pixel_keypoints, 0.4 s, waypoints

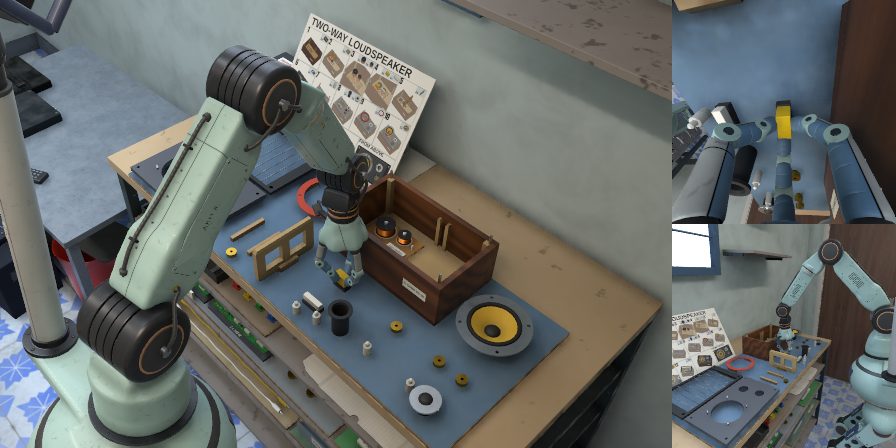R 16 105 1430, 2 81 59, 100 -6 6, 15, tips 0 -15 146, 13 8 146, -14 8 146. Base. Camera 1115, 0 -72 -70

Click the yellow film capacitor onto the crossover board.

R509449457504526460514525459t500513493i481488488m517491489
